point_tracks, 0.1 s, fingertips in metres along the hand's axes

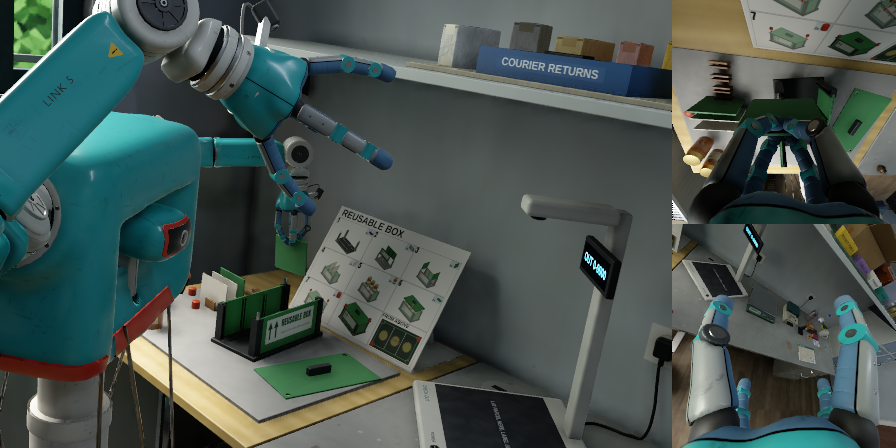R 8 -80 713, 75 40 52, 41 32 -85, 126, tips 0 -73 123, 72 0 123, 0 72 123, -72 0 123. L -106 39 1808, -7 97 22, 99 5 11, 1, tips 0 6 122, 8 0 123, 0 -8 122, -8 0 123. Base. Camera 730, 12 -96 -26
0: (239.7, 74.3, 0.651)
1: (313.4, 122.3, 0.775)
2: (379.3, 158.0, 0.651)
3 thumb: (0.000, -0.073, 0.123)
4 index: (0.072, 0.000, 0.123)
5 middle: (0.000, 0.072, 0.123)
6 ring: (-0.072, 0.000, 0.123)
10: (294.0, 190.3, 1.781)
11: (295.4, 239.6, 1.809)
12: (286.6, 239.2, 1.807)
13 thumb: (0.000, 0.006, 0.122)
14 index: (0.008, 0.000, 0.123)
15 middle: (0.000, -0.008, 0.122)
16 ring: (-0.008, 0.000, 0.123)
base: (0.000, 0.000, 0.000)

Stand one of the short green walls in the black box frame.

0: (239.7, 74.4, 0.651)
1: (313.4, 122.3, 0.775)
2: (379.3, 158.0, 0.651)
10: (305.5, 194.4, 1.765)
11: (307.5, 244.2, 1.792)
12: (299.1, 244.0, 1.789)
13 thumb: (0.000, -0.023, 0.096)
14 index: (-0.030, 0.000, 0.080)
15 middle: (0.000, 0.031, 0.080)
16 ring: (0.033, 0.000, 0.079)
